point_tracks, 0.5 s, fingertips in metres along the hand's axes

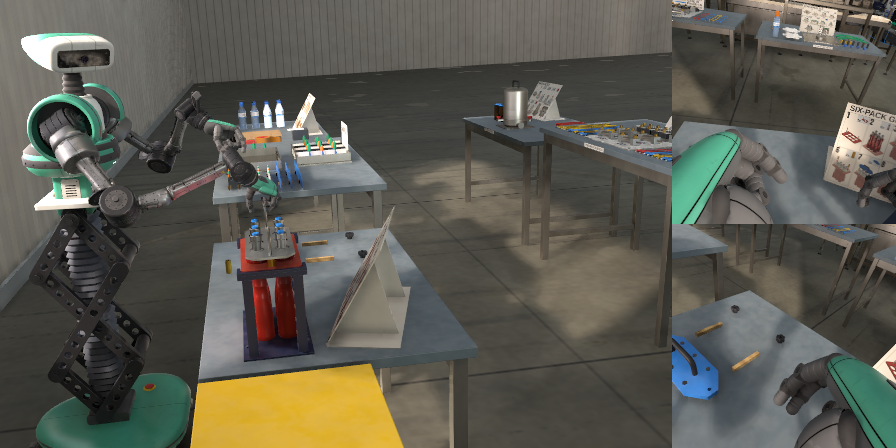R -230 -52 2075, -15 77 61, 86 -20 47, 43, tips 15 18 124, 24 76 125, 6 76 125, -10 40 67, -21 39 60. L -331 -237 2201, 33 85 -41, -90 17 -39, 32, tips 15 -14 124, 15 -79 126, 6 -43 74, -10 -40 66, -21 -39 60. Base. Camera 799, -5 -96 -28
0: (263.1, 173.9, 2.002)
1: (250.1, 208.1, 2.061)
2: (268.8, 204.2, 2.090)
3 thumb: (0.015, 0.018, 0.124)
4 index: (0.024, 0.076, 0.125)
5 middle: (0.006, 0.076, 0.125)
6 ring: (-0.010, 0.040, 0.067)
7 little: (-0.021, 0.039, 0.060)
10: (222.7, 120.4, 2.250)
11: (224.8, 150.6, 2.191)
12: (240.3, 148.6, 2.211)
13 thumb: (0.015, -0.014, 0.124)
14 index: (0.015, -0.079, 0.126)
15 middle: (0.006, -0.043, 0.074)
16 ring: (-0.010, -0.040, 0.066)
17 little: (-0.021, -0.039, 0.060)
base: (0.000, 0.000, 0.000)

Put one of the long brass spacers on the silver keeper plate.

0: (254.5, 186.2, 2.133)
1: (246.3, 222.0, 2.174)
2: (261.9, 218.2, 2.203)
3 thumb: (0.015, 0.023, 0.124)
4 index: (0.024, 0.073, 0.125)
5 middle: (0.006, 0.072, 0.125)
6 ring: (-0.010, 0.041, 0.066)
10: (222.8, 120.2, 2.250)
11: (225.0, 150.4, 2.191)
12: (240.4, 148.5, 2.211)
15 middle: (0.006, -0.044, 0.074)
